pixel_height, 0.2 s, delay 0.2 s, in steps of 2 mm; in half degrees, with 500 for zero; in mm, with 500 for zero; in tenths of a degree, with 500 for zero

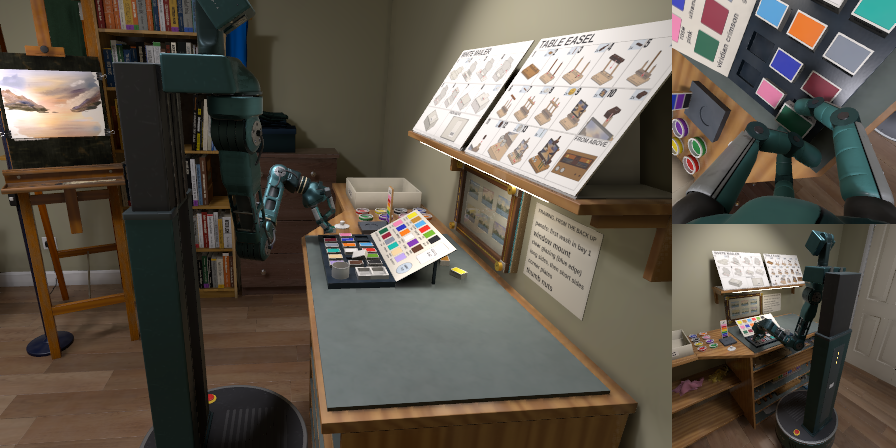R 1 468 1353, 52 85 -4, -85 51 -12, 34, tips 0 30 107, 20 11 153, -20 12 152. Base. Camera 1361, 1 32 95, 100 -3 0

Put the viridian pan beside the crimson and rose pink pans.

R331229437500500500486t500500500i492495497m508495496 B500500500
